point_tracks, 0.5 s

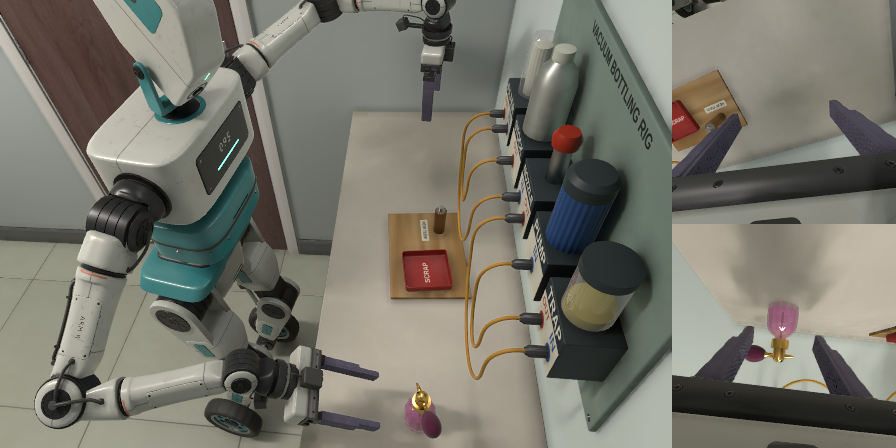R 68 336 940, 90 30 31, 4 -76 64, 86. L 247 -320 1277, 8 67 74, 29 -73 62, 128. Base. Camera 1012, -8 -67 -74
0: (313.1, 386.3, 0.903)
1: (370.7, 427.4, 0.906)
2: (370.2, 372.4, 0.974)
10: (433.7, 57.2, 1.188)
11: (434.8, 84.0, 1.323)
12: (425.4, 116.5, 1.231)
base: (0.000, 0.000, 0.000)

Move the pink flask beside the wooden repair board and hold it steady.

0: (315.8, 387.7, 0.910)
1: (374.3, 428.2, 0.909)
2: (373.0, 374.0, 0.979)
10: (433.7, 57.2, 1.188)
11: (434.9, 83.9, 1.323)
12: (425.4, 116.4, 1.231)
